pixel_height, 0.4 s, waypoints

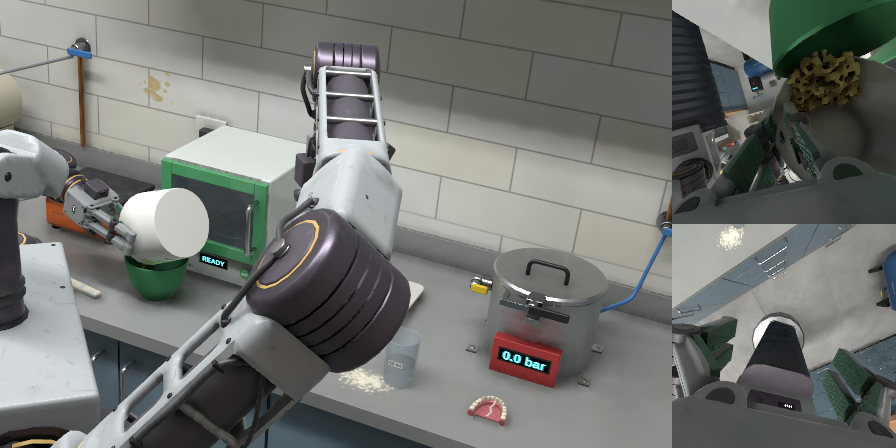R 34 528 1068, 0 100 0, 35 0 -94, 112. L -318 781 1575, 76 28 -58, 60 2 80, 11. Camera 929, 3 42 91, 100 -8 0

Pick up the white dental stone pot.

R328250402500500500500 L127237146490500487490
